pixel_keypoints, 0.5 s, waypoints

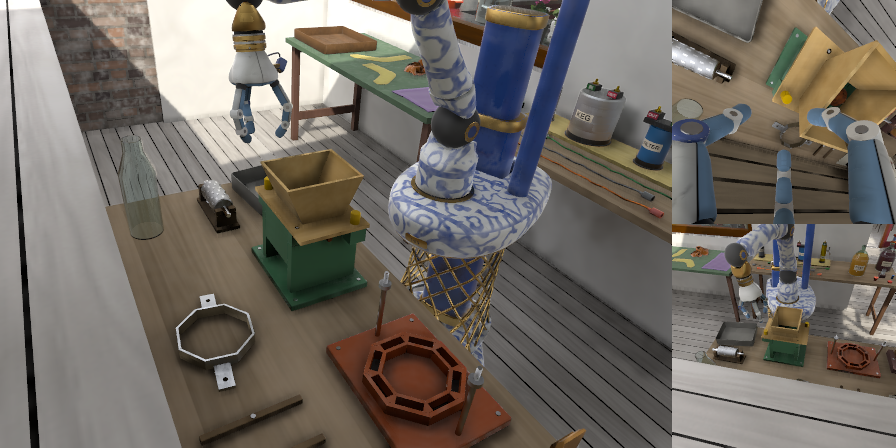R -149 -182 960, 5 92 39, 50 31 -81, 67, tips 0 -49 147, 33 19 147, -33 19 147. Camera 663, 6 -83 -55

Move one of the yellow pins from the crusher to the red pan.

R416266500418358486429365514t500524500i487493500m513493500
